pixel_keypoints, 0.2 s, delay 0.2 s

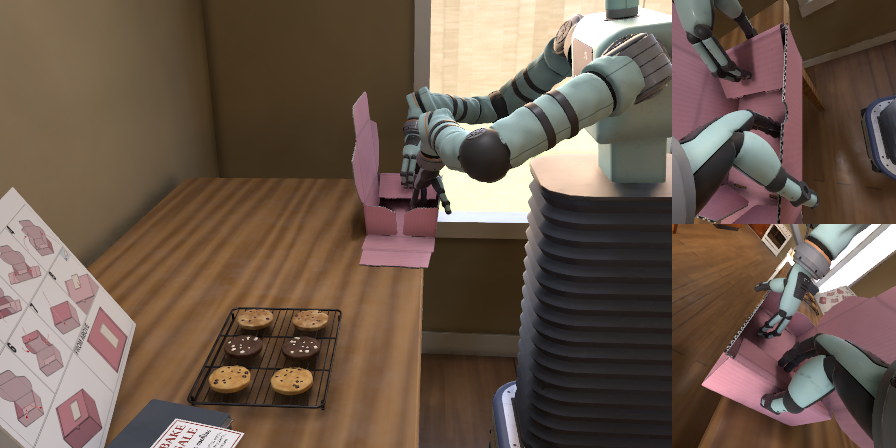R 187 -103 1658, -1 96 28, -41 26 -88, 42, tips 12 12 104, 17 65 105, 4 66 105. L 221 -24 1530, 24 97 2, 49 -10 -87, 81, tips 13 10 103, 18 -89 104, 3 -89 105. Base. Camera 1378, -3 -93 -37

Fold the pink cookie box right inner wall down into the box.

R575369496578436499571446504t501502500i500499500m499499500 L583411502609483502584492498t500500500i500500500m496483495
